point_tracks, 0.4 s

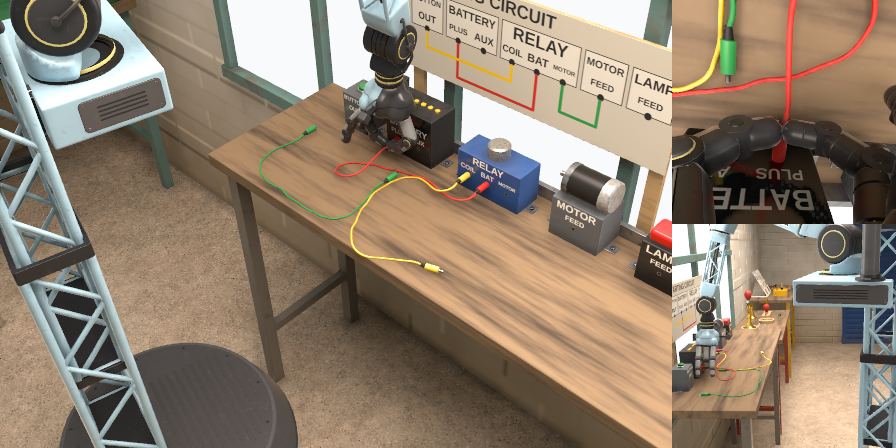R 115 -175 1811, 3 70 72, -77 -45 46, 0, tips 0 -13 159, 30 94 176, 0 8 161, -30 95 176. Base. Camera 1114, -7 -75 -66
0: (387.6, 101.4, 1.724)
1: (390.1, 146.4, 1.806)
2: (383.0, 142.8, 1.815)
3: (0.000, -0.013, 0.159)
4: (0.030, 0.094, 0.176)
5: (0.000, 0.008, 0.161)
6: (-0.030, 0.095, 0.176)
base: (0.000, 0.000, 0.000)

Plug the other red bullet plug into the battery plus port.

0: (389.7, 98.8, 1.727)
1: (392.4, 143.6, 1.809)
2: (385.2, 140.0, 1.818)
3: (0.000, -0.002, 0.152)
4: (0.030, 0.095, 0.176)
5: (0.000, -0.007, 0.151)
base: (0.000, 0.000, 0.001)
